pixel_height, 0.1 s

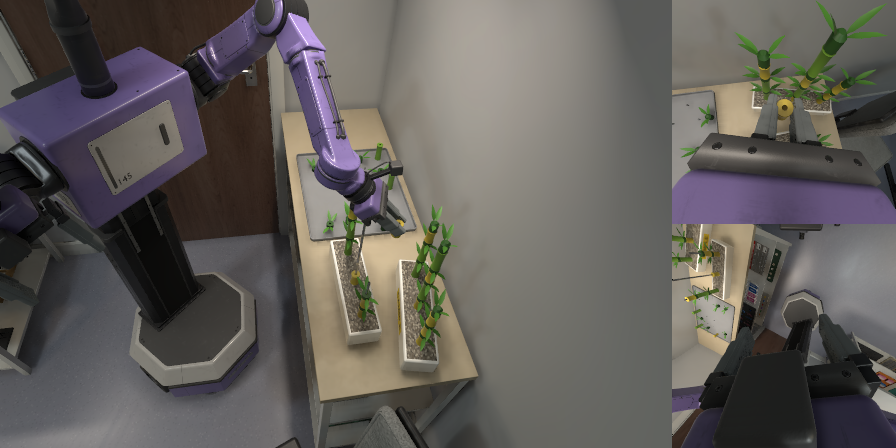R -340 488 306, 27 96 13, -69 28 -66, 94. L 182 706 581, 70 71 -10, -15 0 -99, 21. Base. Camera 1014, 5 77 63, 100 -6 0

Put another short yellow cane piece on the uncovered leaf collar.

R060266526500500500500 L385248294499496499494 B500500500
